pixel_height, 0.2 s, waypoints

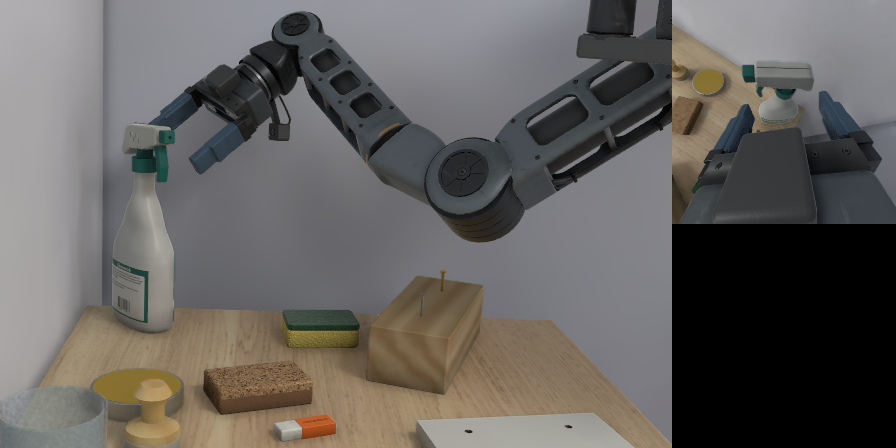R -197 169 1179, -67 61 -41, -67 -27 69, 94. Camera 410, 1 22 98, 100 -6 0

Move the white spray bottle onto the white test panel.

R158161219500501500500
